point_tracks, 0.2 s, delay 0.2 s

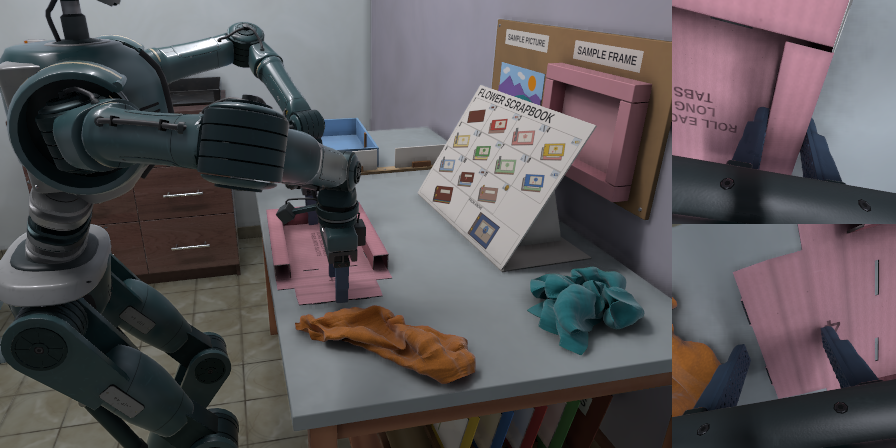R 4 101 946, 1 89 46, -15 -45 88, 70. L -55 -18 1242, 3 91 42, -17 -41 90, 30. Base. Camera 503, -2 -91 -41
0: (336.4, 219.7, 0.891)
1: (341.3, 296.3, 0.907)
2: (333.2, 267.8, 0.985)
10: (308.1, 164.6, 1.192)
11: (309.5, 210.7, 1.264)
12: (312.3, 219.3, 1.219)
base: (0.000, 0.000, 0.000)

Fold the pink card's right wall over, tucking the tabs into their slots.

0: (337.3, 228.0, 0.896)
1: (342.1, 303.9, 0.912)
2: (334.0, 275.0, 0.991)
10: (308.3, 169.6, 1.198)
11: (309.6, 215.7, 1.268)
12: (312.2, 223.7, 1.227)
